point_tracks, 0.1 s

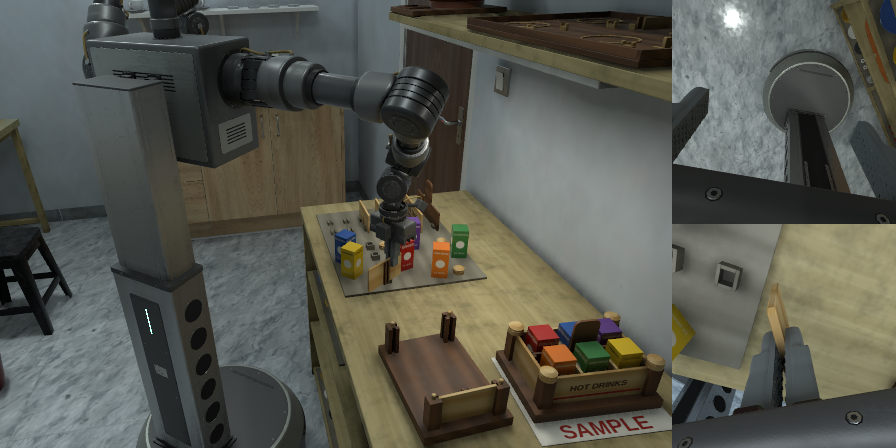R 140 91 1250, 3 89 46, 68 32 -66, 5. L -414 -409 1564, 2 85 52, 85 25 -46, 110. Base. Camera 770, -2 -89 -46
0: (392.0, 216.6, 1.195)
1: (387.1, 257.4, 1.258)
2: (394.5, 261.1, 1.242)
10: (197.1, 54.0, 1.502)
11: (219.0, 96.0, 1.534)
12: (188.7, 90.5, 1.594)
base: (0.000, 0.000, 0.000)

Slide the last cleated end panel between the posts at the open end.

0: (391.5, 218.7, 1.185)
1: (387.3, 260.1, 1.246)
2: (393.2, 263.2, 1.233)
10: (195.8, 57.2, 1.514)
11: (217.7, 98.5, 1.541)
12: (186.1, 95.0, 1.596)
base: (0.000, 0.000, 0.009)
